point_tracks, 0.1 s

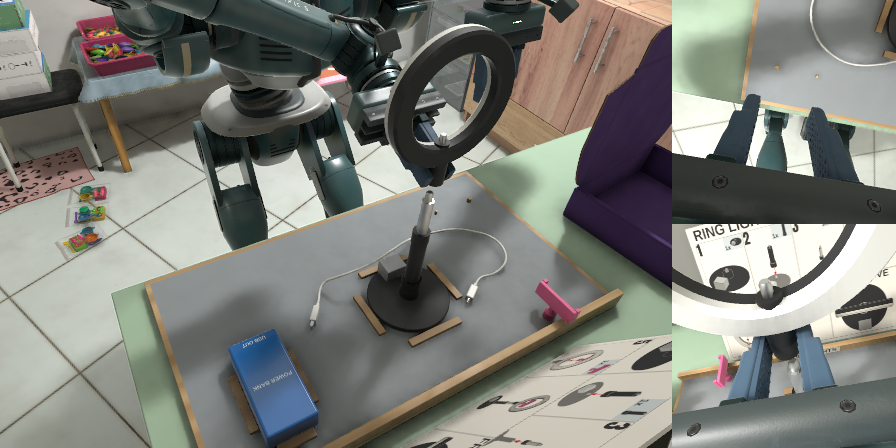R 115 -62 572, 43 83 -36, -88 30 -36, 22. L 243 -205 751, 4 81 59, -88 30 -36, 40. Base. Camera 598, 3 -72 -69
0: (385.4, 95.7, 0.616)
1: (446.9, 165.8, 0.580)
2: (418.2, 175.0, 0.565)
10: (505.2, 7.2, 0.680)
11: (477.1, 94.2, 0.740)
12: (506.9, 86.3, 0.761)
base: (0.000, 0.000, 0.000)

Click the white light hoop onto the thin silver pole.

0: (383.7, 102.0, 0.622)
1: (437.2, 174.2, 0.582)
2: (423.6, 178.6, 0.575)
10: (505.3, 7.2, 0.680)
11: (477.1, 94.2, 0.740)
12: (507.0, 86.2, 0.761)
